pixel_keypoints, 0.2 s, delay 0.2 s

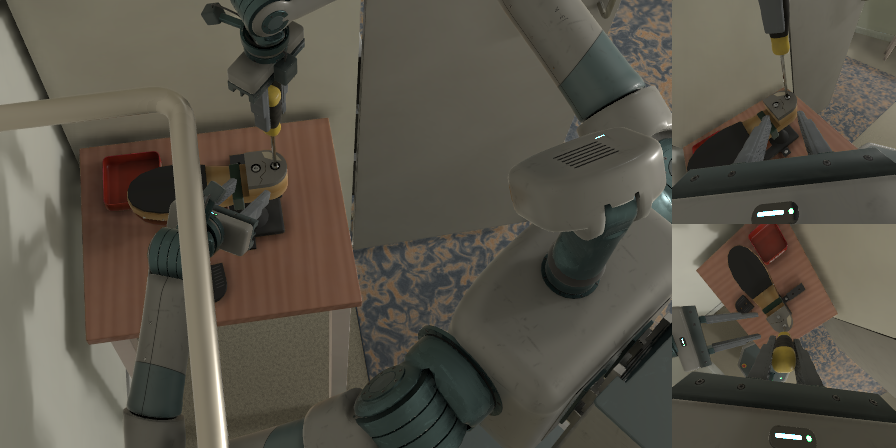R -104 -175 1499, -2 47 88, 56 -72 40, 31. L -148 -51 1575, 30 -37 88, 93 34 -17, 50. Base. Camera 1586, 1 -47 -88

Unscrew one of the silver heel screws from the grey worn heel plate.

R430267504438344507431330499 L382492500 B500500500
